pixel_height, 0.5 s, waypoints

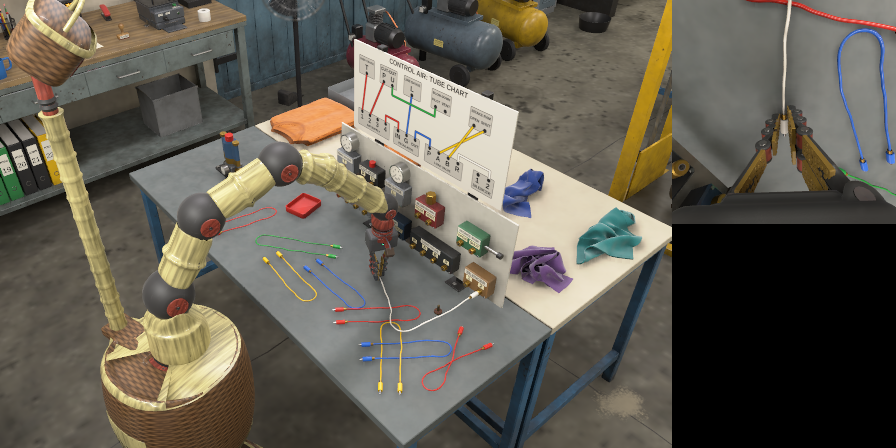R 114 1369 1510, -3 100 9, -96 0 -29, 11. Base. Camera 1394, -1 61 79, 100 2 0

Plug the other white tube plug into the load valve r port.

R399255144500563499489
